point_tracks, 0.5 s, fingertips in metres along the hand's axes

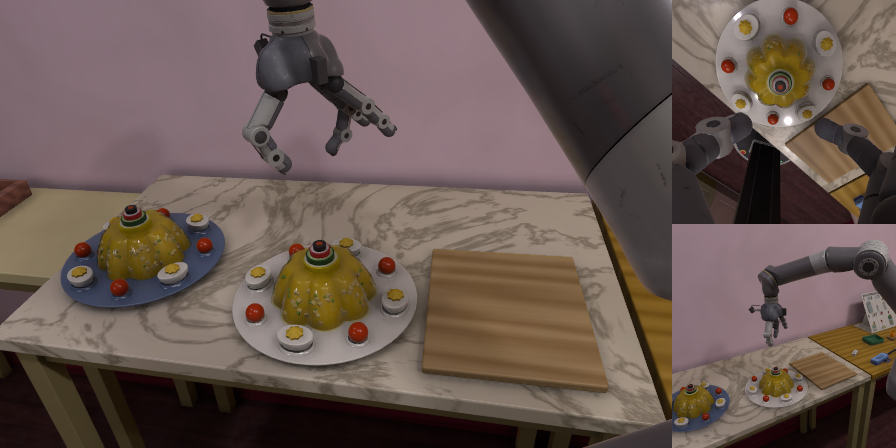R -40 -101 773, 9 83 55, 83 -36 42, 60, tips 0 -43 167, 30 123 159, 0 40 169, -30 124 157. Base. Camera 592, -7 -84 -53
0: (297.4, 72.3, 0.708)
1: (283.9, 162.3, 0.756)
2: (330.8, 145.4, 0.790)
3 thumb: (0.000, -0.043, 0.167)
4 index: (0.030, 0.123, 0.159)
5 middle: (0.000, 0.040, 0.169)
6 ring: (-0.030, 0.124, 0.157)
base: (0.000, 0.000, 0.000)

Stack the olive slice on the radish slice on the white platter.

0: (292.1, 64.0, 0.712)
1: (278.9, 154.1, 0.761)
2: (325.9, 137.7, 0.794)
4 index: (0.030, 0.125, 0.156)
5 middle: (0.000, 0.041, 0.169)
